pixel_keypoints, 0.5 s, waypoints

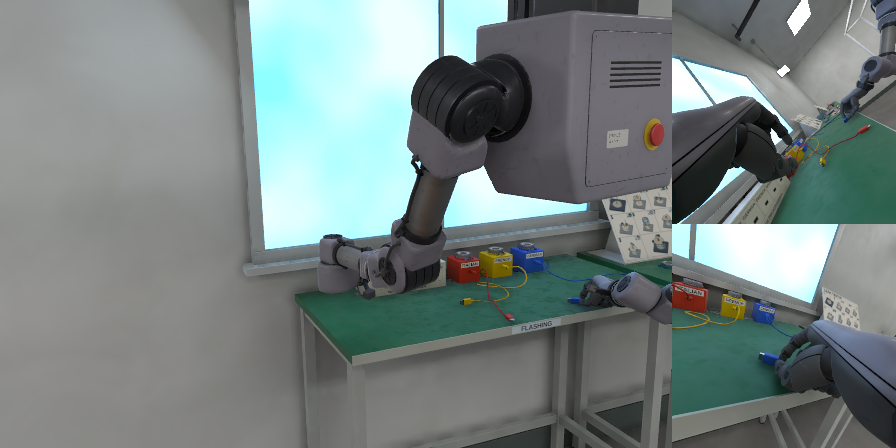R 652 215 1549, -22 69 69, 28 -64 72, 0, tips 25 56 116, 23 71 125, 5 36 72, -11 32 67, -26 32 62. L 189 132 1470, 66 48 58, -55 83 -7, 9, tips 15 -29 124, 22 -63 126, 5 -43 74, -11 -40 66, -27 -38 60. Base. Camera 555, -4 -98 -21

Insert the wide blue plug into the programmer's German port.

R771580499746626499746618499t498503500i499484495m500500500r500501500l500500500 L545545500571587500579568500t499500500i500500500m500500500r500500500l500500499 B500500500
